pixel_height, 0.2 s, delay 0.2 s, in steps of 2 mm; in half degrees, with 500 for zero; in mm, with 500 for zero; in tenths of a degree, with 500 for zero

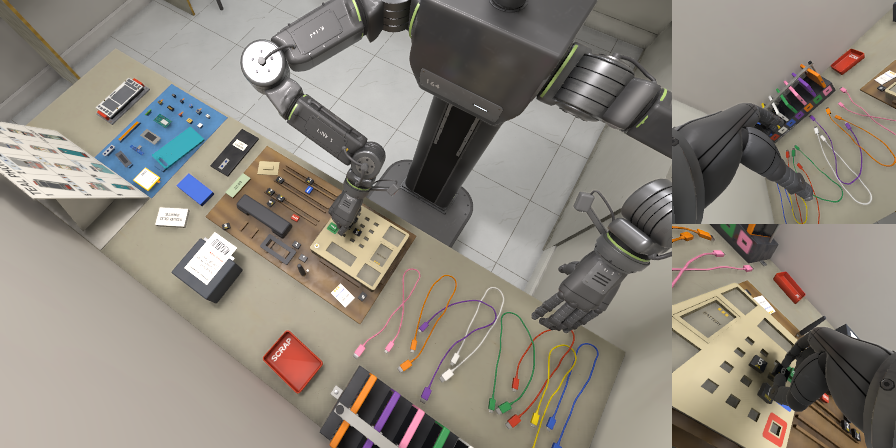R 6 855 325, -1 100 1, -57 0 -82, 5, tips 15 26 91, 15 50 92, 6 38 54, -8 35 49, -18 34 45. L 347 609 105, 0 100 0, 58 0 81, 81, tips 13 10 103, 18 -89 104, 3 -90 105, -11 -90 102, -24 -88 86. Base. Camera 1738, -3 93 36, 100 3 0

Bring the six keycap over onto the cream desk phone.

R347226437499497499495t500505499i501496498m500500500r500500500l500500500 L551292565 B500500500
